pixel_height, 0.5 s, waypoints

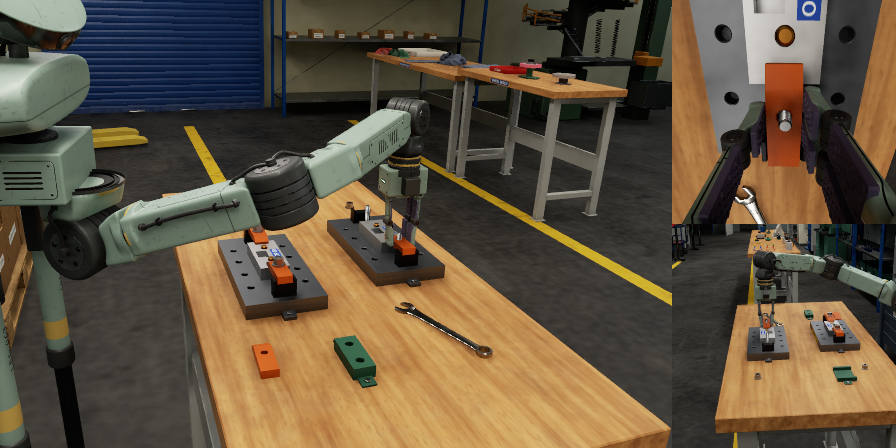R 144 465 1176, 0 100 0, 94 0 33, 28. Base. Camera 540, 1 35 94, 100 -3 0

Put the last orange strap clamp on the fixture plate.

R398235075500500500516 B500500500
